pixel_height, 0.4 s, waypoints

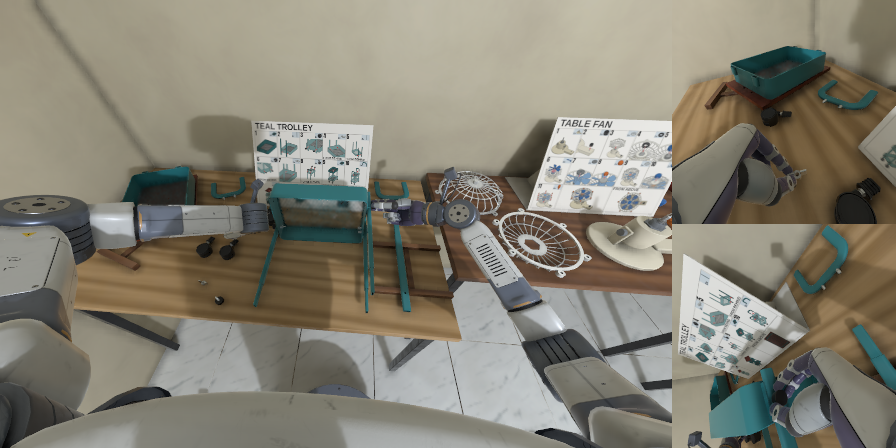R 115 458 466, -100 1 7, 6 70 71, 14, tips 16 33 124, 24 61 125, 6 61 125, -10 43 56, -22 42 51. L -302 576 487, 3 89 46, 100 2 -10, 0, tips 15 -38 124, 17 -53 126, 6 -43 67, -10 -41 60, -21 -40 54. Base. Head 5 49. Camera 618, 0 76 65, 100 0 0

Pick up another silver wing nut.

R374207160507500500487t500512496i499495499m500495498r500500500l501499501 L244222059t500495499i501505499m500500500r500500500l500500500 E500500
